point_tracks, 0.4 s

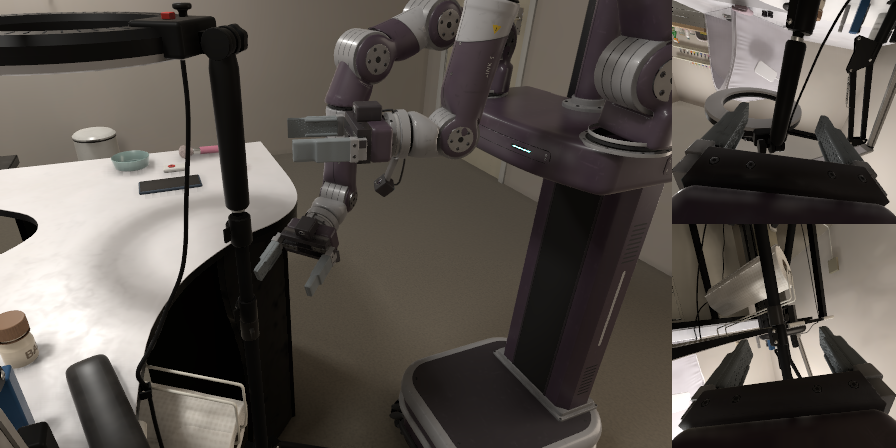R -90 97 837, -43 69 -58, 89 22 -40, 94. L -52 -119 656, -99 6 -14, 15 46 -87, 94. Camera 1241, 1 -88 -47
0: (314.9, 230.0, 0.907)
1: (257.7, 269.4, 0.860)
2: (312.4, 286.2, 0.815)
10: (381.7, 134.2, 0.673)
11: (301.4, 150.9, 0.606)
12: (294.3, 126.0, 0.706)

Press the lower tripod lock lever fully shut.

done
